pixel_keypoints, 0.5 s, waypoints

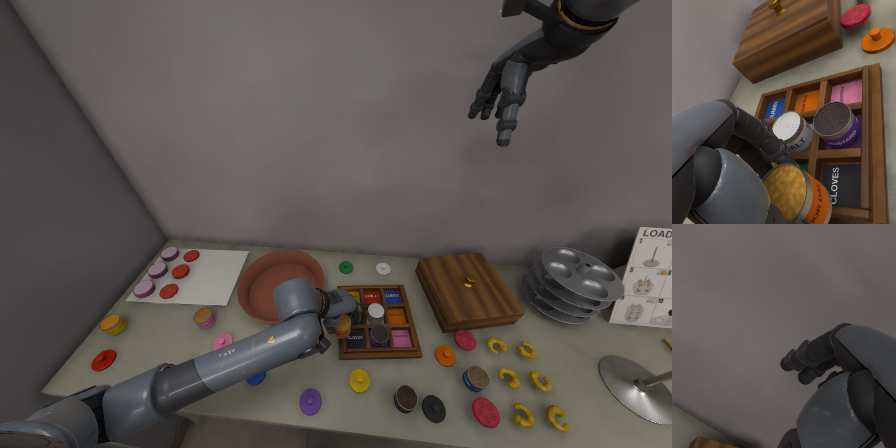R 259 -168 404, 0 74 67, 14 -67 73, 96, tips 17 -13 122, 29 106 123, 6 107 125, -18 107 121. L 14 258 628, -1 75 67, -80 39 -45, 40, tips 17 -20 124, 26 -76 124, 6 -77 124, -13 -42 57. Base. Camera 725, 0 -74 -67

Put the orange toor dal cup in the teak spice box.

R691212499 L574577594559621591570608578t502476494i499514497m500513497r500501500 B500500500
